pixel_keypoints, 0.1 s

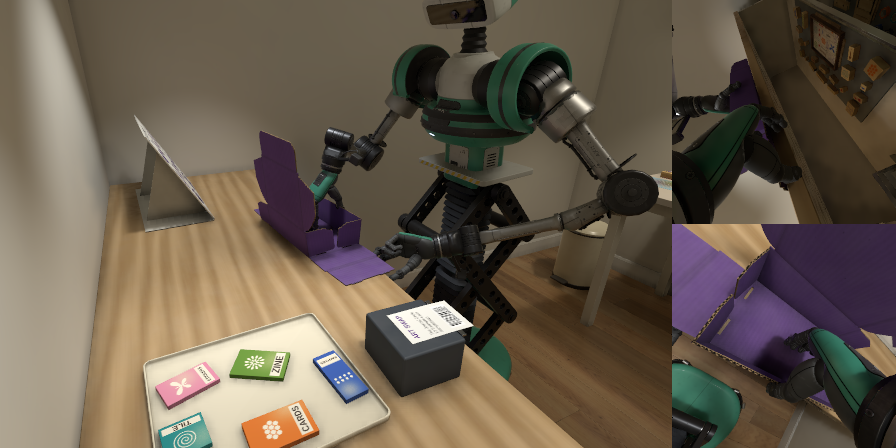R -15 -15 1145, 28 80 53, -83 48 -29, 74, tips 19 15 126, 21 105 125, 4 105 125, -12 107 121, -28 103 103. L 116 113 1007, -81 49 -34, 53 33 -78, 68, tips 15 -5 125, 23 -88 125, 6 -88 125, -10 -40 66, -21 -39 59. Base. Camera 475, 1 -92 -39

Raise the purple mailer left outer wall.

R480441503508480504479508503t500501500i500502499m500505500r500500500l500501499 L581530499556578502536557496t500500500i500500500m500500500r500500500l500500500 B500500500
